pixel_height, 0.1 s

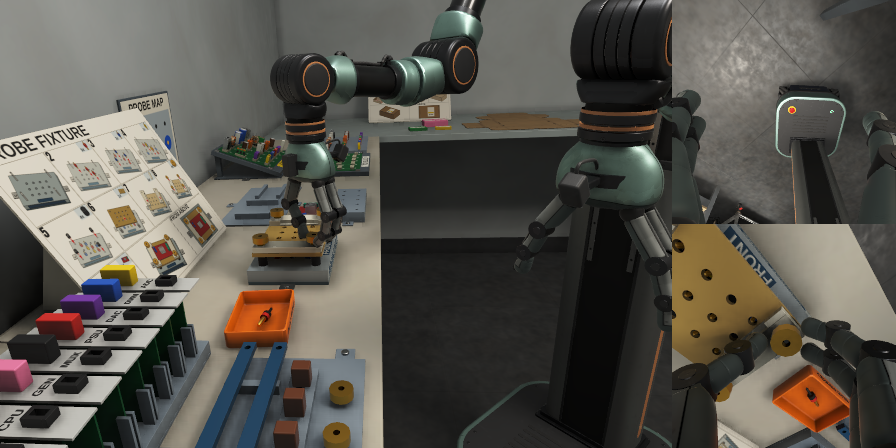R -50 266 688, 0 100 0, 75 0 -66, 27, tips 0 -22 146, 12 22 147, -12 21 147. L 250 234 423, 0 100 0, -61 0 79, 126, tips 0 75 145, 12 -74 147, -12 -74 147. Base. Camera 348, -2 35 94, 100 5 0

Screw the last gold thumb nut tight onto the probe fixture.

R312231082500443500501t500500500i500500500m500500500 L589282114500500500500 B500500500
